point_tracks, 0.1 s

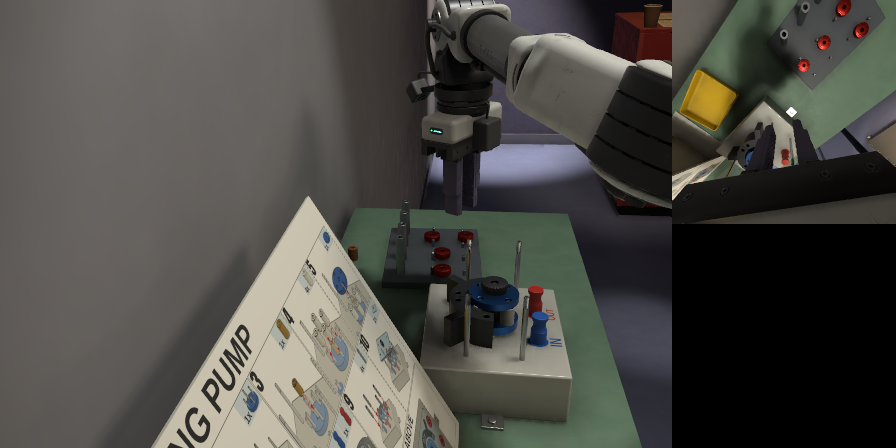R 163 -30 866, 6 92 39, 68 -33 66, 25. Base. Camera 1348, -5 -91 -40
0: (461.9, 108.9, 0.818)
1: (450.5, 205.3, 0.851)
2: (469.7, 194.8, 0.880)
base: (0.000, 0.000, 0.000)

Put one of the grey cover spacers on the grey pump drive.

0: (437.1, 119.5, 0.861)
1: (424.6, 210.2, 0.896)
2: (447.1, 201.3, 0.922)
